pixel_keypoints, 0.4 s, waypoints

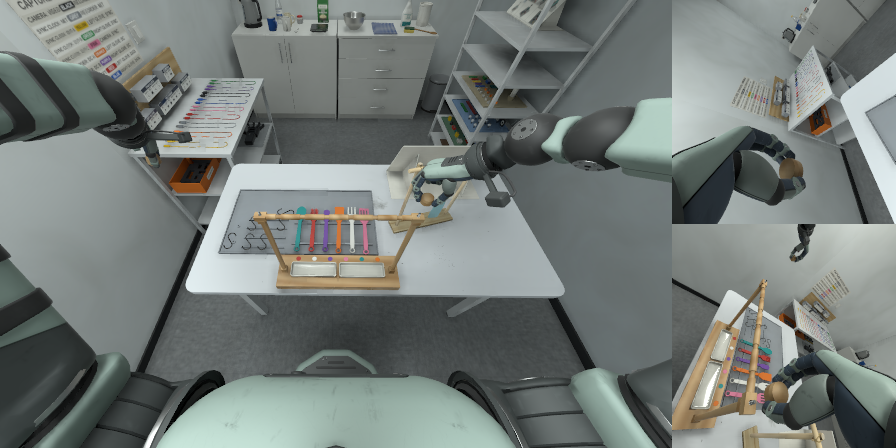R 201 -56 493, 1 58 81, -81 -47 34, 21, tips 13 22 104, 20 55 106, 5 56 105, -8 36 47. L -432 -156 531, -28 53 80, 50 79 -35, 21, tips 12 -22 104, 20 -55 105, 5 -57 105, -8 -36 47. Base. Head 0 55. Camera 807, 0 -57 -82

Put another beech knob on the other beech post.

R609405536594472535583465524t501512497i499494498m500495498r500500500 L326343467350421480347410470t501490498i499505498m500505499r500500500 B500500500
